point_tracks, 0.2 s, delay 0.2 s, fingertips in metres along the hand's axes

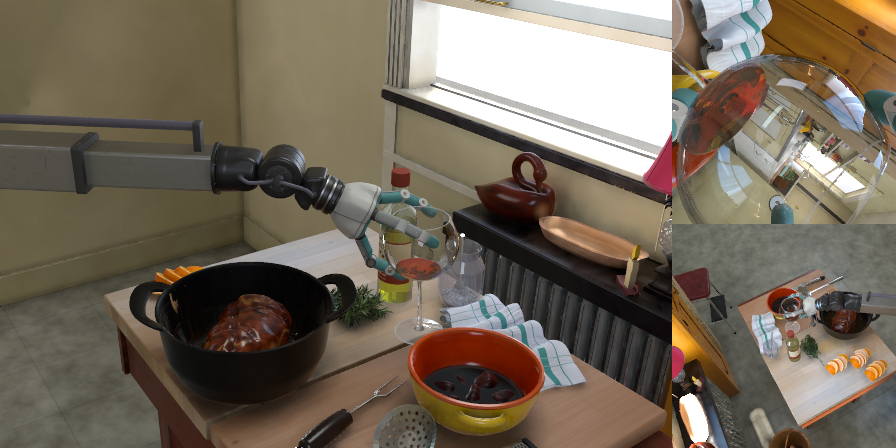R 134 27 1216, 89 45 12, 45 -79 -40, 112, tips 0 -67 147, 55 31 147, -55 30 147. Camera 780, 1 -91 -42
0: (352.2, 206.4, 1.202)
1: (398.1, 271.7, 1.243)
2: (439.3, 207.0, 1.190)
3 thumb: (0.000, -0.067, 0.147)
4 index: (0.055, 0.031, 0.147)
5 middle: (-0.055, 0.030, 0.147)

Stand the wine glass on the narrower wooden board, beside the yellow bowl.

0: (351.1, 221.9, 1.213)
1: (399.8, 282.2, 1.251)
2: (435.2, 225.2, 1.203)
3 thumb: (0.000, -0.040, 0.146)
4 index: (0.020, 0.012, 0.142)
5 middle: (-0.020, 0.011, 0.142)
